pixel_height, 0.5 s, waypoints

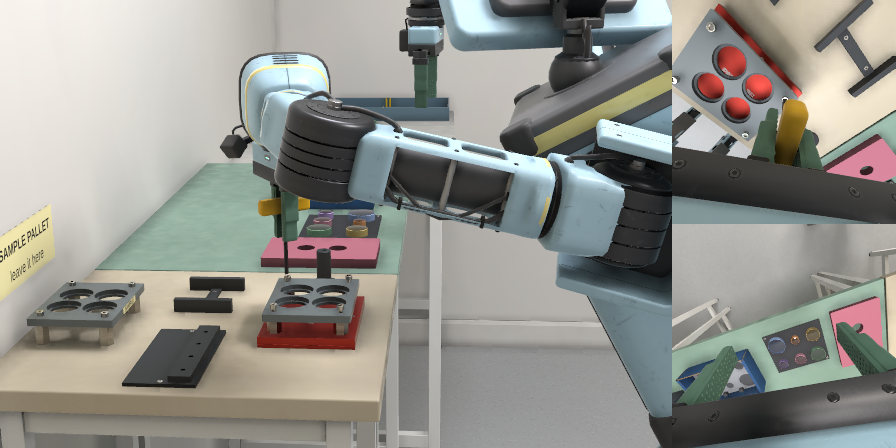R 152 263 1806, 0 100 0, -22 0 -98, 110. L -77 391 1405, 0 100 0, -47 0 88, 15. Base. Camera 511, 0 26 96, 100 2 0

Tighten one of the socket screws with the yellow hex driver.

R425095246500500500500 L285228121499365499485 B500500500
